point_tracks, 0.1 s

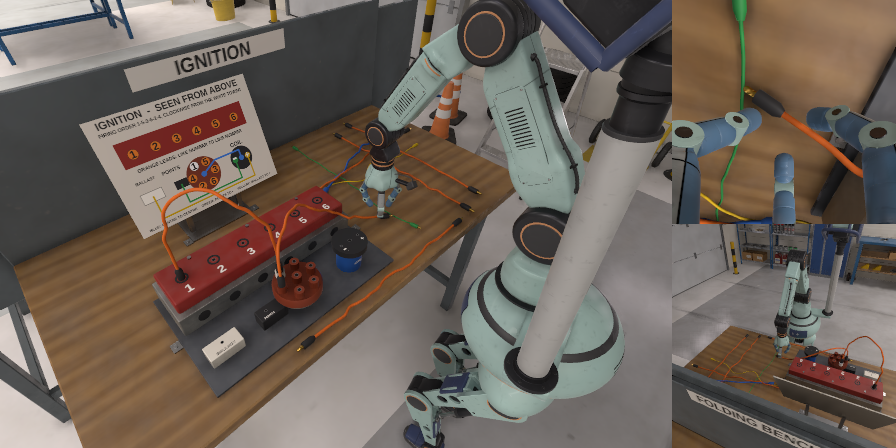R 128 -52 1093, 3 71 70, -90 33 -29, 43, tips 0 -29 146, 26 15 147, -26 15 146. Base. Camera 1621, 1 -72 -69
0: (380.9, 172.3, 1.008)
1: (387.9, 201.9, 1.102)
2: (369.3, 208.8, 1.083)
3: (0.000, -0.029, 0.146)
4: (0.026, 0.015, 0.147)
5: (-0.026, 0.015, 0.146)
base: (0.000, 0.000, 0.000)

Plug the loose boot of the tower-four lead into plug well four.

0: (381.8, 176.7, 1.019)
1: (388.8, 205.4, 1.113)
2: (370.3, 212.4, 1.095)
3: (0.000, -0.030, 0.146)
4: (0.025, 0.014, 0.146)
